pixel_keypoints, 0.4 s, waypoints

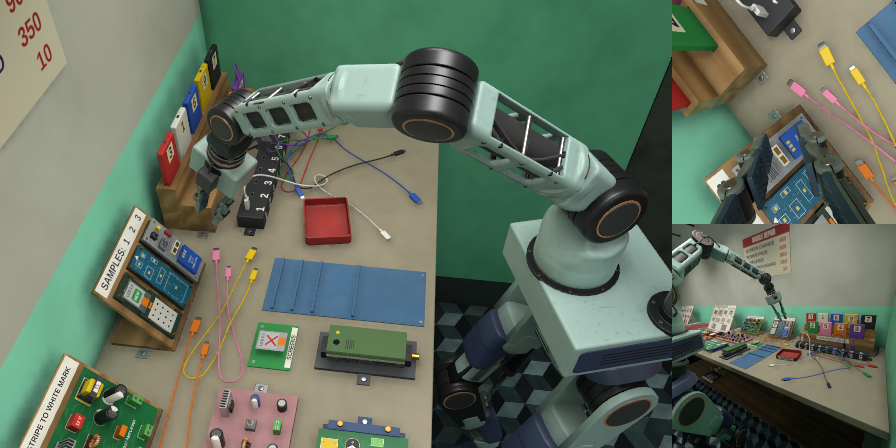R -235 -29 1238, -30 48 83, 79 61 -8, 28. Base. Camera 1044, 0 -71 -71

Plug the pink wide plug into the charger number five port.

R380427564368462565394471570 B500500500
